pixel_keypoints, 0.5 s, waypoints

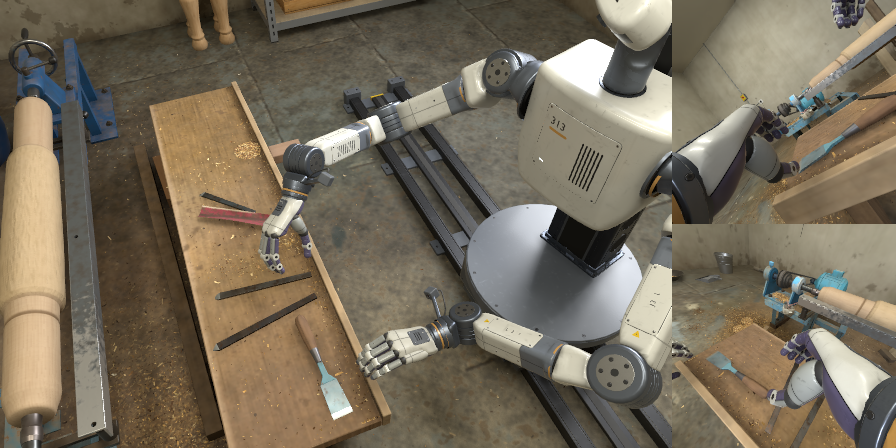R -95 80 1191, 24 90 36, -77 41 -49, 60, tips 15 9 124, 21 84 126, 4 85 126, -13 85 122, -28 87 109. L 78 301 1152, -66 67 34, 66 30 69, 47, tips 15 -15 125, 21 -78 126, 4 -78 126, -12 -79 121, -28 -80 109. Base. Camera 1159, -4 -65 -76

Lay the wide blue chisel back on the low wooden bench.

R441479500470542498443563501t500500500i500500500m500500500r500500500l500499500 L585639481555693484534687479t500502500i500499500m500499500r500499500l500499500 B500500500
